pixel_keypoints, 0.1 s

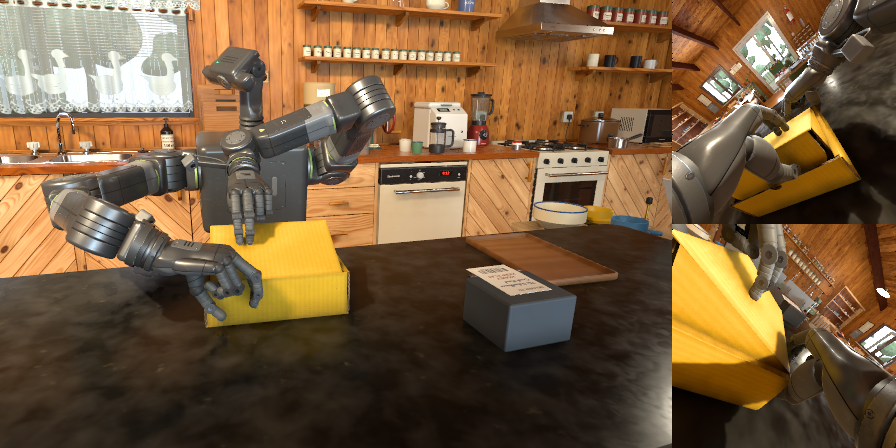R -154 125 707, 41 86 29, 91 -42 -2, 41, tips 15 19 125, 24 74 125, 6 74 125, -10 40 66, -22 39 60. L -165 27 817, 10 99 -13, -25 15 96, 56, tips 15 -10 125, 24 -80 126, 6 -81 125, -10 -41 62, -22 -40 56. Base. Camera 353, 1 -96 -27

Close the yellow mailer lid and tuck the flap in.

R363520502384630501417608501t501500500i500500500m500500500r500500500l500500500 L402422492406523498408519503t500499500i499500500m500499500r500501501l501500501 B500500500
